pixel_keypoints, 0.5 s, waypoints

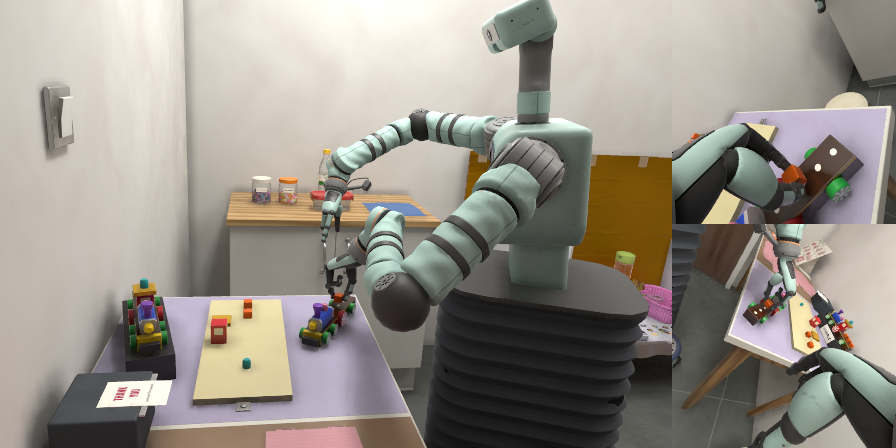R -14 27 1392, -5 96 29, -37 25 -89, 61, tips 13 -11 103, 13 89 104, 6 36 62. L 6 159 1148, -5 96 27, 93 15 -34, 7, tips 13 -25 105, 13 -52 106, 5 -37 54. Base. Camera 517, 5 -96 -27

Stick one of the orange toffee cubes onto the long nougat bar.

R496449500498508497489518503t500500500i500499500m500501499 L505536502505612504497610501t500492498i501508498m500500500 B500500500
